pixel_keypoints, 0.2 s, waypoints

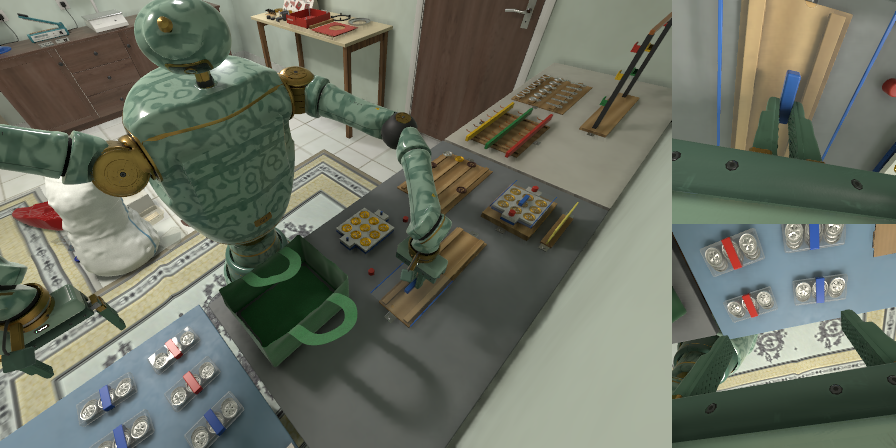R -449 217 553, 6 68 73, -73 53 -44, 110. L 206 148 803, 6 68 73, -68 -51 53, 11. Base. Camera 741, -6 -68 -73

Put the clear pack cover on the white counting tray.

R197632500 L565497567557539556563545564 B500500500
